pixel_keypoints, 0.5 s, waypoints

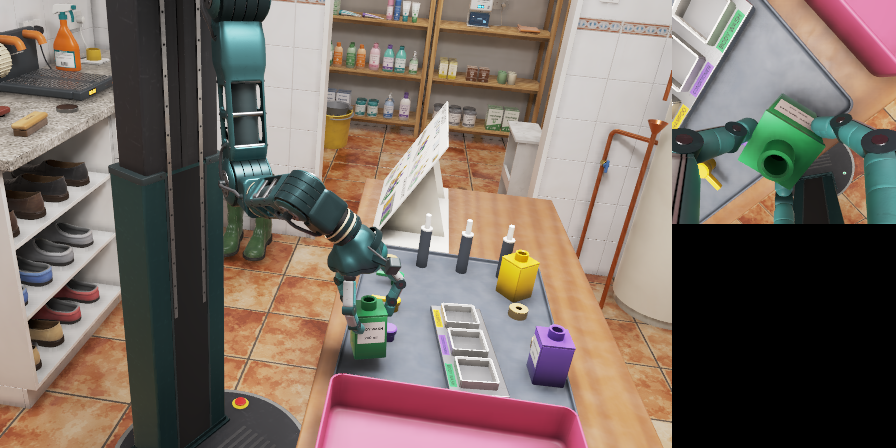R 52 152 1052, 16 91 39, -98 20 -5, 57, tips 0 -35 151, 32 19 152, -33 19 152. Base. Camera 692, 7 -90 -44

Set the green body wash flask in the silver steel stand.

R513518543562599490532625477t500530486i461478478m539478478 B500500500
